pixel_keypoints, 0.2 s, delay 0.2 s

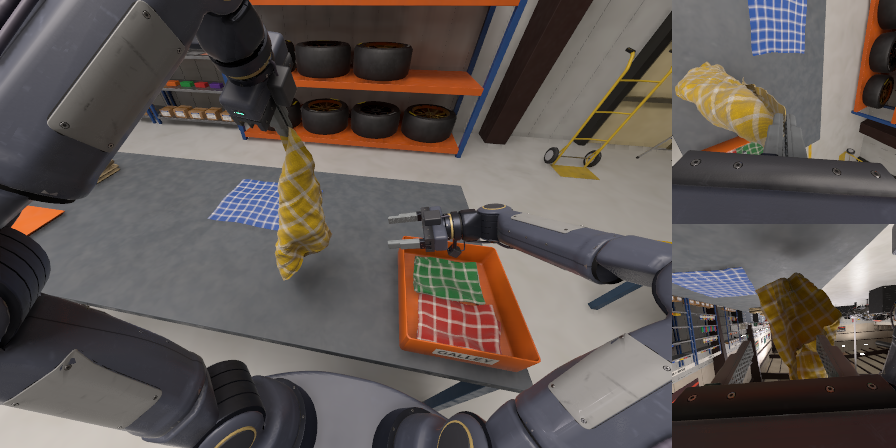R 148 20 581, -93 10 34, -18 70 -69, 77. L -92 -170 390, 11 20 97, 31 -94 15, 3. Base. Head 10 45. Camera 1469, 0 -71 -71

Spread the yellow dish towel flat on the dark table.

L412263499448349496444361499 B500500500 E500500
